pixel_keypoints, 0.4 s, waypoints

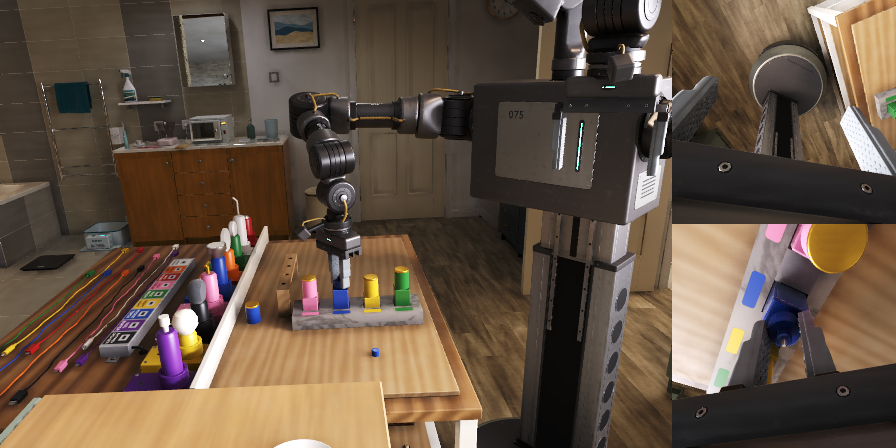R 9 132 1136, 5 95 30, -61 -21 76, 26. L 383 -87 698, 5 95 30, -80 -14 58, 110. Base. Camera 580, -5 -95 -30

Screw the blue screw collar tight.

R501510500511589495495577505 L774278500 B500500500
